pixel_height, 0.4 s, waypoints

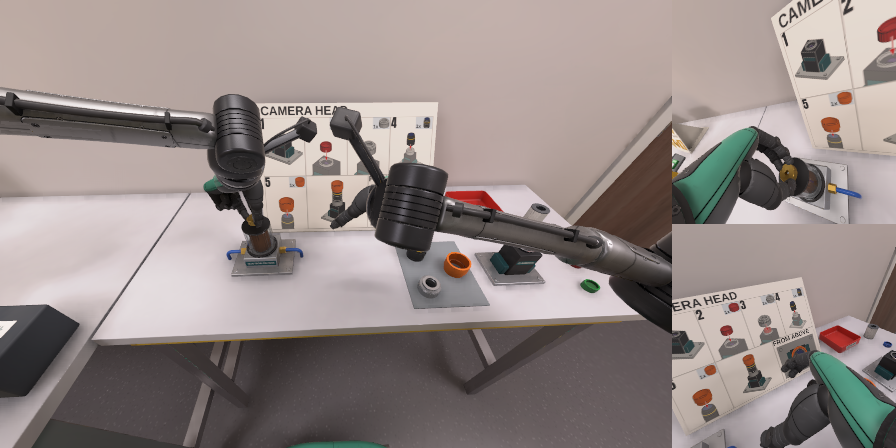R 37 273 330, -47 77 43, 68 1 73, 84, tips 15 -3 125, 24 96 125, 6 96 125, -10 40 66, -22 39 60. L -159 301 345, 2 100 1, 66 -1 -75, 16, tips 14 -31 124, 24 -62 125, 5 -62 125, -10 -42 56, -22 -42 51. Base. Head -2 34. Camera 429, 0 68 73, 100 0 0

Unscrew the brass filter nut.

R355209156500500500499t500501500i500499500m500500500r500500500l500500500 L252215128498395502485t503480493i498509498m500509497r500501501l500500500 B500499500
